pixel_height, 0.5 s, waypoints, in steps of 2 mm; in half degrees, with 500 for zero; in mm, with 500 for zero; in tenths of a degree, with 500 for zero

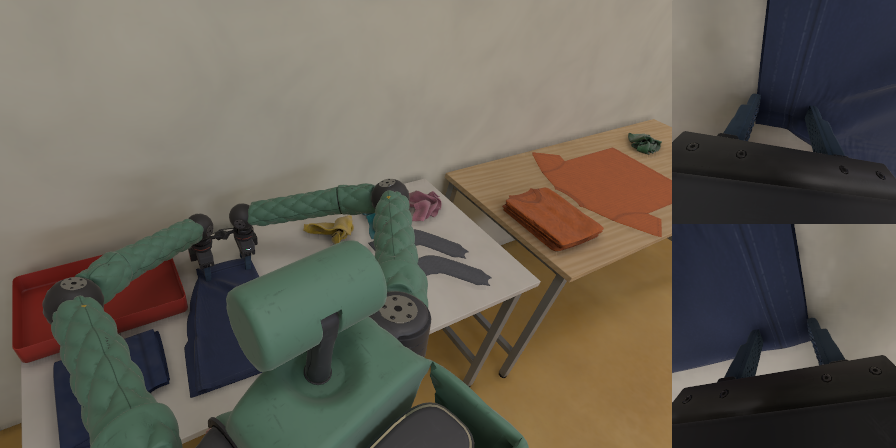R -232 1174 1147, 0 100 0, -43 0 90, 56. L -360 1173 1081, 0 100 0, 43 0 -90, 57. Base. Camera 1990, 6 65 76, 100 -9 0

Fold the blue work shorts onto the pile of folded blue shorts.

R245261406501500500477 L205272406499500500481 B500500500
